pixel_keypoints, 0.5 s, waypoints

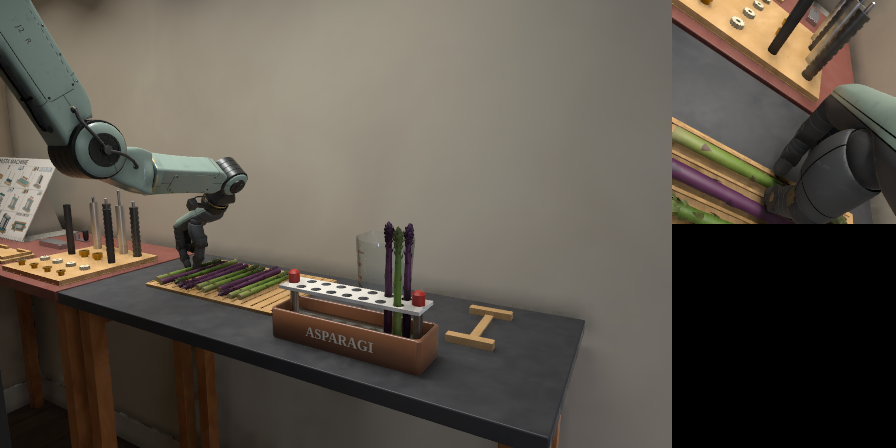R -366 98 1241, -2 98 20, -80 -14 59, 3, tips 19 40 149, 22 72 151, 8 52 90, -13 49 80. Base. Camera 354, 0 -98 -18

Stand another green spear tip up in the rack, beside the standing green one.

R355490500360560498353558502t500500500i500499500m500500500r500500500 B500500500
